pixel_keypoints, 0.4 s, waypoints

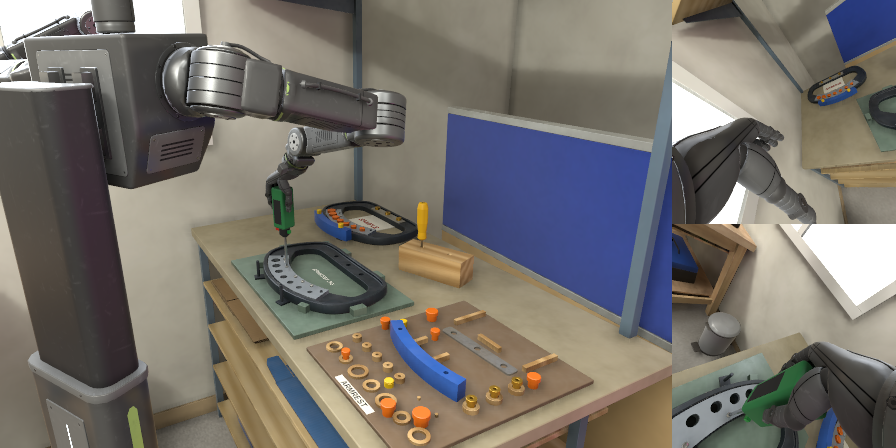R -143 -47 1336, 5 92 38, -77 -21 61, 36, tips 12 11 105, 18 59 105, 3 59 105, -11 59 102, -23 53 92. L -521 -347 1382, 3 94 33, -54 30 -79, 81, tips 13 10 103, 18 -89 104, 3 -90 105, -11 -90 102, -24 -88 86. Base. Camera 609, -2 -94 -33

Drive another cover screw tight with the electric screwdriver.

R440407501449477504438472497t502542484i499478492m501488495r501494499l500501500 L298232501288306501319301501 B500500500
